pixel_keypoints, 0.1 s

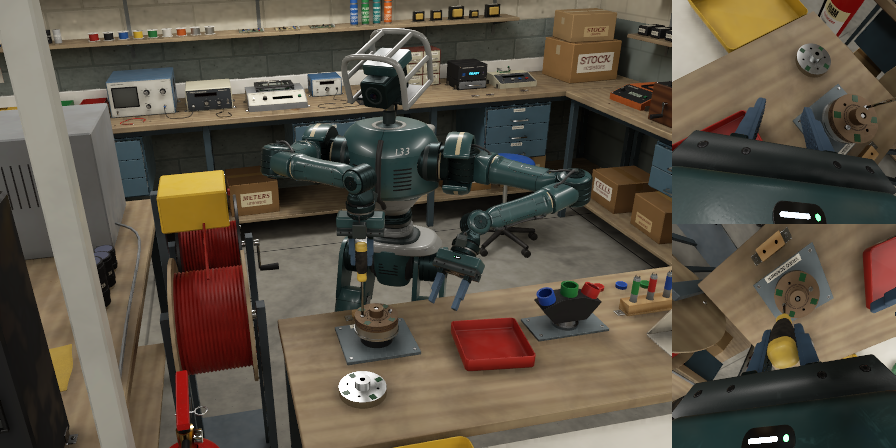R 62 86 1533, 3 91 42, 99 2 -13, 29. L 258 184 1509, -40 89 -21, -79 -23 56, 50. Base. Camera 962, -3 -91 -42

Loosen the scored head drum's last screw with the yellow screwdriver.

R522486500520554495527552504 L624546500 B500500500
